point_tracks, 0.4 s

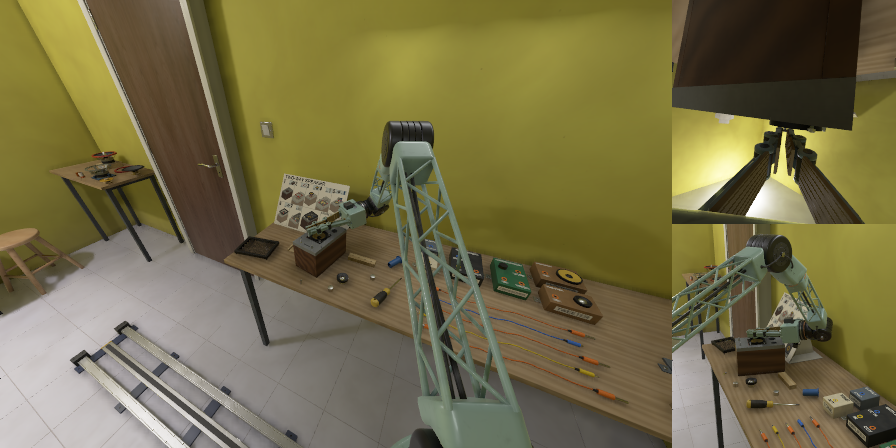R -105 25 979, -90 36 -26, 41 48 -78, 7. Base. Head -24 32. Camera 722, 0 -84 -54
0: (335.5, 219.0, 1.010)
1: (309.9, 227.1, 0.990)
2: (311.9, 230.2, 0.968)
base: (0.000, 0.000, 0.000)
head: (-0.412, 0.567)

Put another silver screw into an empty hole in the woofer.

0: (335.0, 218.6, 1.008)
1: (309.5, 227.1, 0.985)
2: (311.0, 229.4, 0.969)
